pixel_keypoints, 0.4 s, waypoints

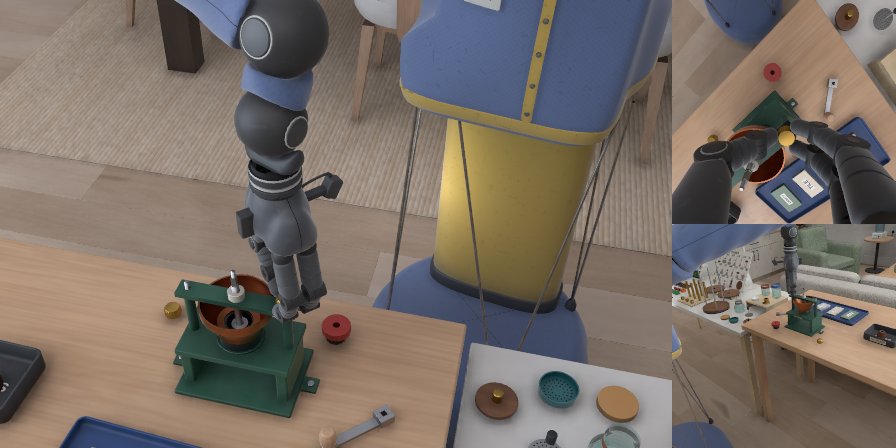R -66 87 1016, 1 74 67, 50 58 -65, 14, tips 0 -19 176, 15 17 177, -15 18 178. Camera 925, 0 -74 -67

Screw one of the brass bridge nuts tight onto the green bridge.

R444495500451591497448608504t500508497i500495498m500492497
